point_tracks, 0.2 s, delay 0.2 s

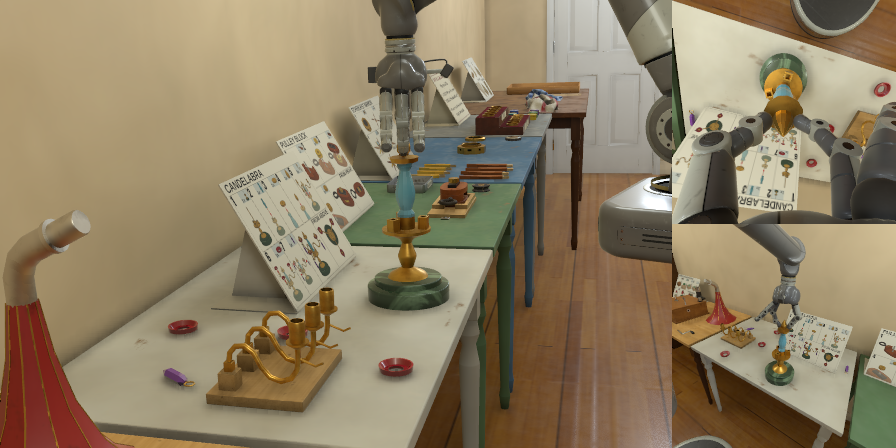R 135 -164 1694, 5 97 23, -8 24 -97, 27, tips 0 -27 176, 30 121 160, 0 23 178, -30 125 157. Base. Camera 1374, -5 -97 -24
0: (400.3, 80.6, 1.666)
1: (402.4, 139.6, 1.716)
2: (402.3, 142.9, 1.671)
3: (0.000, -0.027, 0.176)
4: (0.030, 0.121, 0.160)
5: (0.000, 0.023, 0.178)
6: (-0.030, 0.125, 0.157)
base: (0.000, 0.000, 0.000)

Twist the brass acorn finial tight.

0: (400.3, 80.7, 1.665)
1: (402.4, 140.3, 1.707)
2: (402.4, 142.4, 1.680)
3: (0.000, -0.018, 0.173)
4: (0.030, 0.119, 0.161)
5: (0.000, 0.007, 0.173)
6: (-0.030, 0.118, 0.163)
